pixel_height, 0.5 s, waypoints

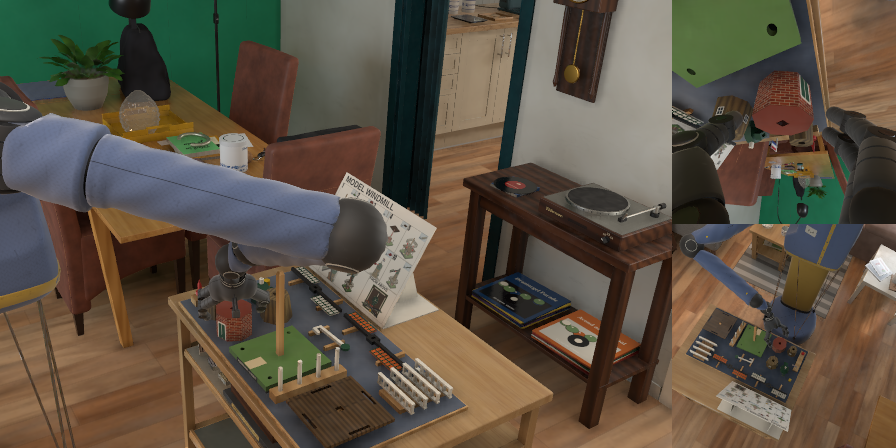R -216 1027 1594, -8 82 56, -99 0 -14, 110, tips 0 -67 177, 15 65 178, -15 65 178. Base. Camera 1126, 2 44 90, 100 -4 0

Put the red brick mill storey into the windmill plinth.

R233313068501501500501t500500500i500500500m500500500 B500500500
